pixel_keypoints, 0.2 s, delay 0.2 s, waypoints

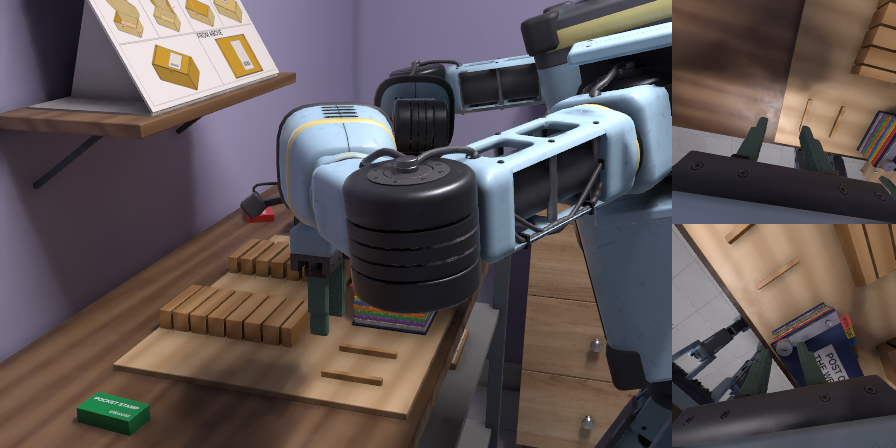R 113 68 1113, 1 95 30, -81 -17 56, 36. L -10 107 924, 1 95 31, 33 -29 90, 45. Base. Camera 1357, 0 -95 -31

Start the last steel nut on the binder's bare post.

R588433541607554545564547535 L490488500500618500481651500 B500500500
